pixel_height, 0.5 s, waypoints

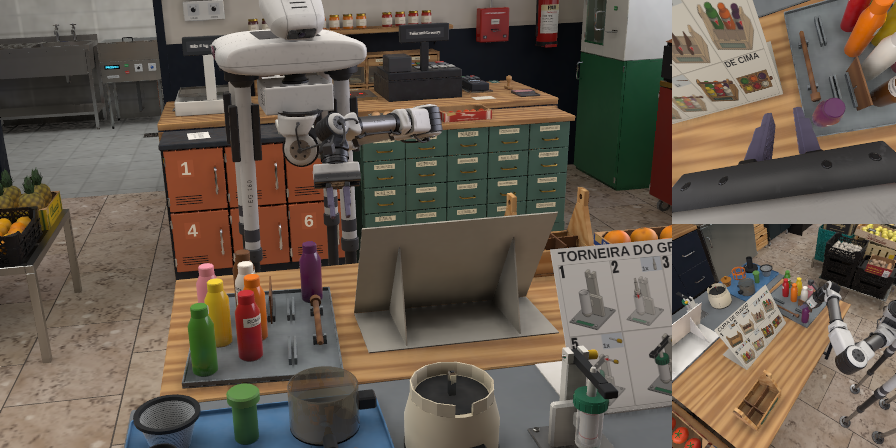R -12 559 1708, 6 79 -61, -100 0 -10, 25. Base. Camera 776, -1 33 95, 100 4 0

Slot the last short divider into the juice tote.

R279225200496502500500 B500500500
